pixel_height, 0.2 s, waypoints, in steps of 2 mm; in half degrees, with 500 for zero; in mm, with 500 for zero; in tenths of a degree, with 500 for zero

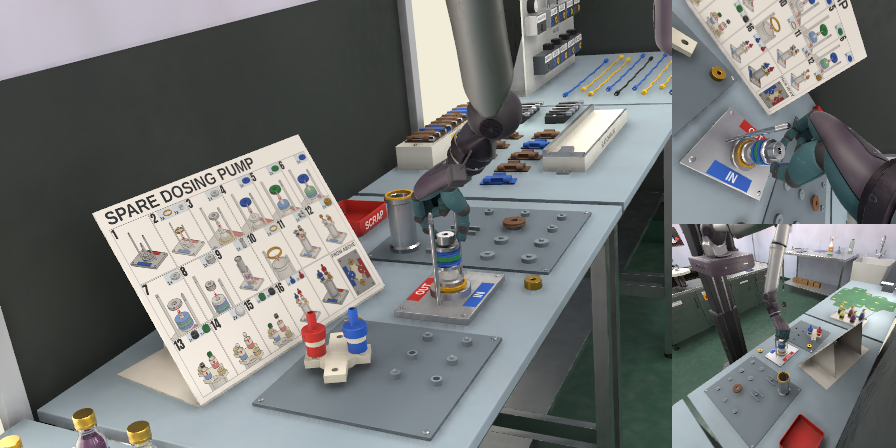R 114 457 1224, 15 96 25, -86 1 51, 18, tips 16 23 124, 15 67 125, 7 44 64, -10 42 57, -22 42 51. Base. Camera 1369, -4 32 95, 99 13 0

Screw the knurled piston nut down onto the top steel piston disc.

R444233456486447505501t500500500i500502500m500500506r500499504l500498505 B500500500
